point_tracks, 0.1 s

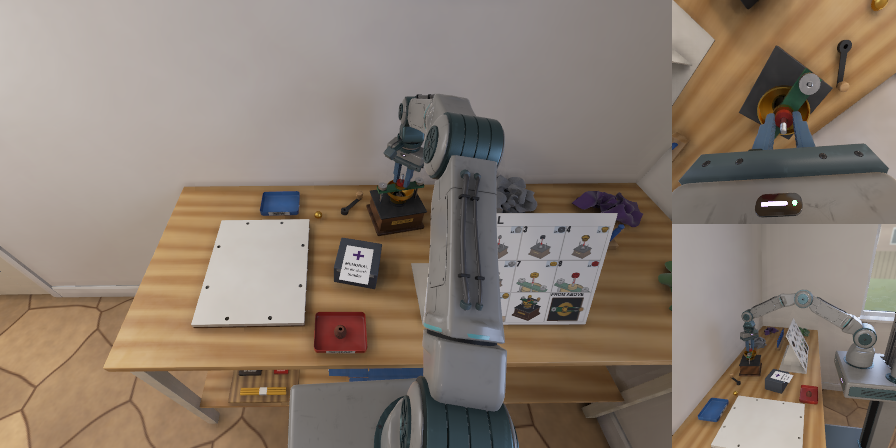R 197 -131 963, 0 66 75, -77 -48 42, 24. Base. Head -3 49. Camera 800, 0 -66 -75
0: (407.6, 145.7, 0.873)
1: (407.2, 182.5, 0.954)
2: (394.4, 176.2, 0.972)
base: (0.000, 0.000, 0.000)
head: (-0.051, 0.849)

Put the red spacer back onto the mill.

0: (407.6, 146.0, 0.874)
1: (409.6, 183.9, 0.951)
2: (392.0, 175.3, 0.977)
